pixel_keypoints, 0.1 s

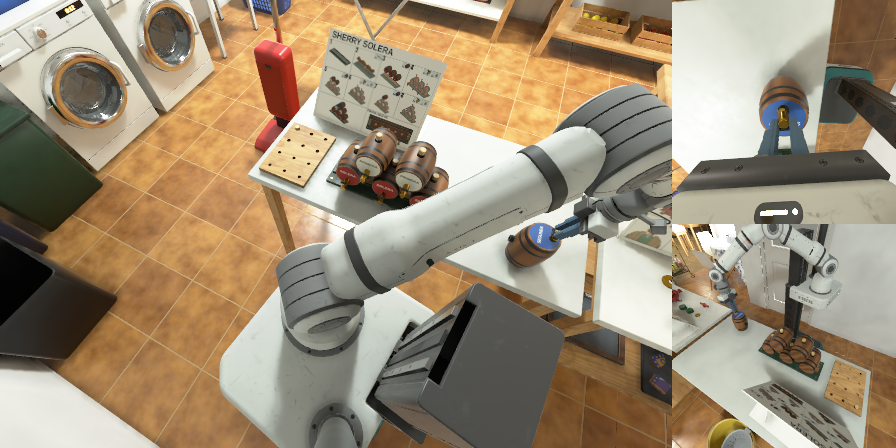R 567 18 749, -19 40 90, -43 79 -44, 14. Base. Head -55 61. Camera 833, 0 -49 -87

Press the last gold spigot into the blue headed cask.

R770479503722505498722515507 B500500500
